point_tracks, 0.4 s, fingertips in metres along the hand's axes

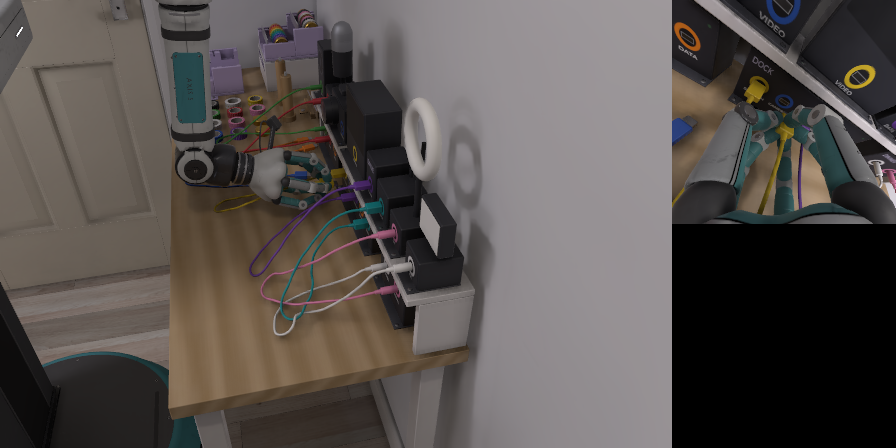R -24 -78 1134, 92 15 36, 10 80 -59, 11, tips 0 -15 144, 13 -4 143, 9 12 143, -5 8 141, -9 -3 141. Base. Camera 682, -2 -80 -60
0: (264.0, 172.2, 1.091)
1: (322.1, 177.5, 1.144)
2: (323.5, 189.4, 1.125)
3 thumb: (0.000, -0.015, 0.144)
4 index: (0.013, -0.004, 0.143)
5 middle: (0.009, 0.012, 0.143)
6 ring: (-0.005, 0.008, 0.141)
7 little: (-0.009, -0.003, 0.141)
base: (0.000, 0.000, 0.000)

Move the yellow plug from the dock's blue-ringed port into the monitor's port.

0: (254.3, 156.3, 1.037)
1: (316.7, 159.5, 1.086)
2: (318.3, 171.7, 1.068)
3 thumb: (0.001, 0.009, 0.126)
4 index: (-0.018, 0.006, 0.115)
5 middle: (-0.009, -0.017, 0.115)
6 ring: (0.010, -0.011, 0.122)
7 little: (0.014, 0.004, 0.123)
